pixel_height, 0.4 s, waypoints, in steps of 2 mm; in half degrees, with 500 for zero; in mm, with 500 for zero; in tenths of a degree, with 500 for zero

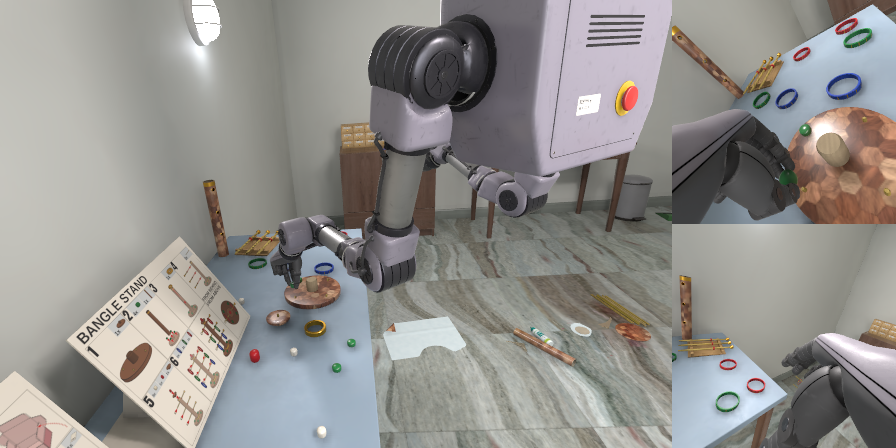R 195 368 1269, -48 88 1, -46 -26 85, 96, tips 15 -12 123, 26 105 124, 5 106 125, -16 106 122, -40 102 103. L -167 551 966, 1 100 0, 47 -1 -88, 14, tips 15 -31 124, 22 -60 126, 5 -60 125, -12 -42 56, -28 -40 51. Base. Camera 1380, -3 36 93, 100 7 0

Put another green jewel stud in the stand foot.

Rt500500500i500500500r500500500 L294289402500500500486t502480493i499512496m500511495r500500500l500500500
